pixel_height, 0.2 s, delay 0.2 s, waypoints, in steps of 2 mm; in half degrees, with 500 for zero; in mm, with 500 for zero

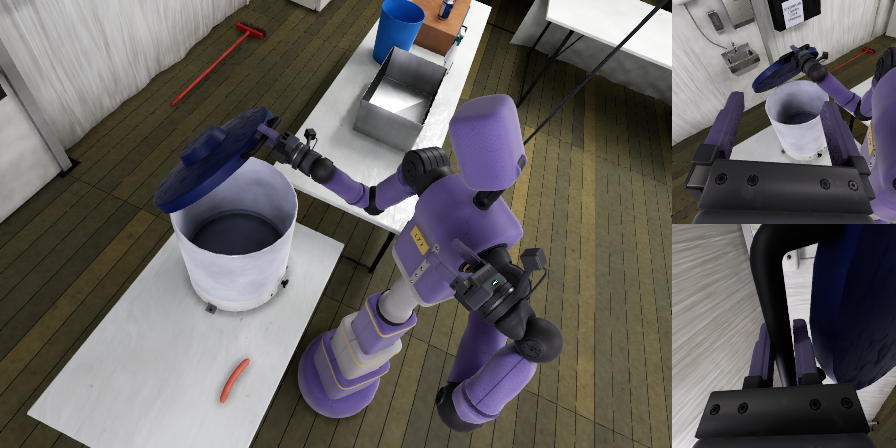R -55 712 722, -89 -17 43, -16 99 6, 16. L 278 510 303, -63 7 78, 75 34 58, 68. Camera 1552, 15 82 55, 98 -18 0

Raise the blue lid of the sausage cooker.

R231100450501500501484 L446252521500500500500
